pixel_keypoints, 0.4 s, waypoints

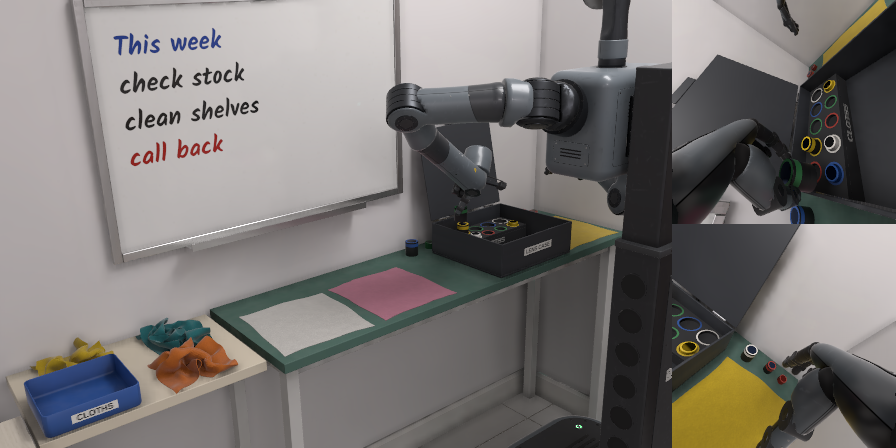R 743 -165 2184, 5 95 30, -58 -22 78, 96, tips 17 -13 122, 29 106 123, 6 107 125, -18 107 121. L 367 -51 1982, -29 81 51, -27 44 -86, 20, tips 17 -19 124, 25 -67 125, 6 -45 64, -14 -42 57. Base. Camera 740, -5 -95 -30

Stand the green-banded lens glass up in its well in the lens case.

R728369500741427500711419500 L655413547639465550640461543t503485498i499514496m500500501r500501500 B500500500
